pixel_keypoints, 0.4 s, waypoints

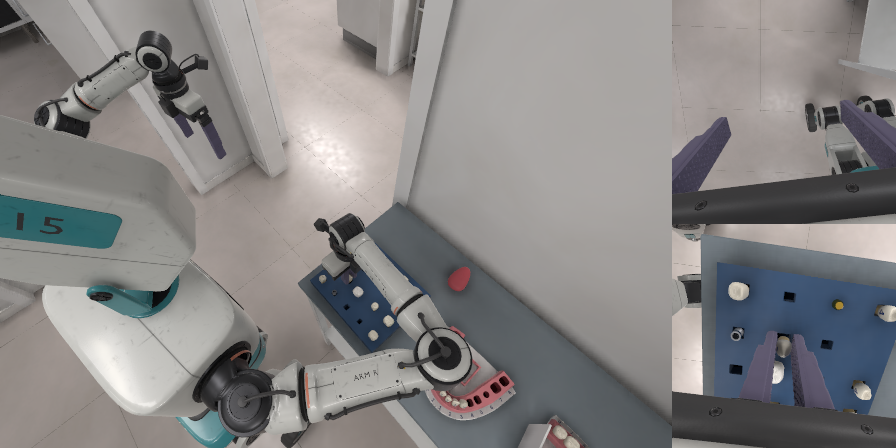R 36 146 926, 5 51 86, 76 -58 30, 17. L -361 -223 905, 5 51 86, 78 51 -35, 128. Base. Camera 1786, -5 -51 -86

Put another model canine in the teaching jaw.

R523554421518587432527578428 L349324500 B500500500
